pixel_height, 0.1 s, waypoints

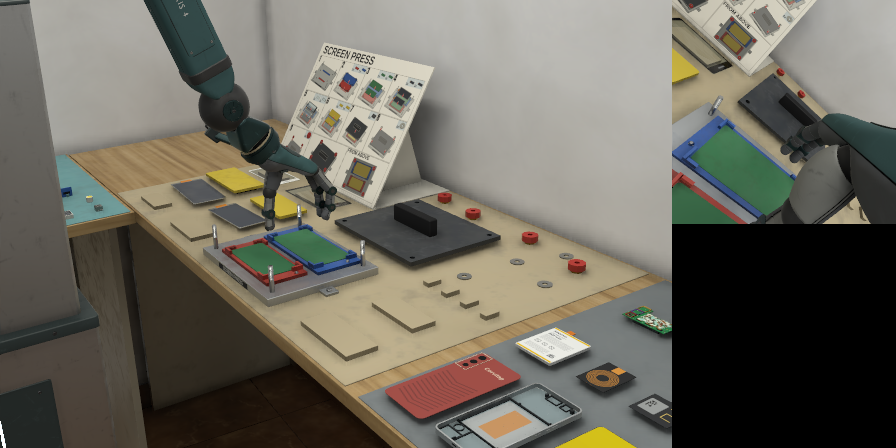R -82 480 1275, 1 100 1, 87 -1 48, 81, tips 15 -2 124, 21 95 126, 4 95 126. Base. Camera 568, -1 36 93, 100 3 0

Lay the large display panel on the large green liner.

R295215088500500500499t500500500i500500500m500500500 B520500500
